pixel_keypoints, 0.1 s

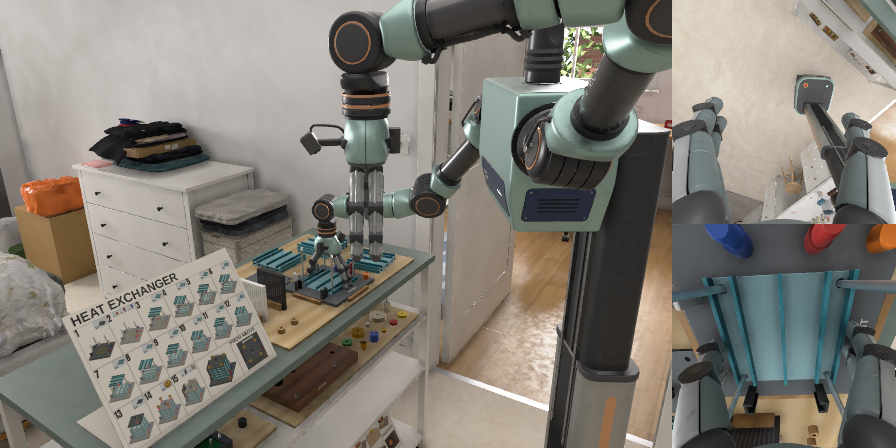R -23 171 1673, 3 94 34, 82 17 -55, 126, tips 0 -74 145, 12 72 147, -12 72 147. L 42 5 710, 3 94 34, 8 -34 94, 126, tips 0 75 145, 12 -74 147, -12 -74 147. Base. Camera 759, -3 -94 -33

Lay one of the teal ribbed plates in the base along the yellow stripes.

R490527500473572500511588500t500498500i500503499m500503499 L530371500 B500500500
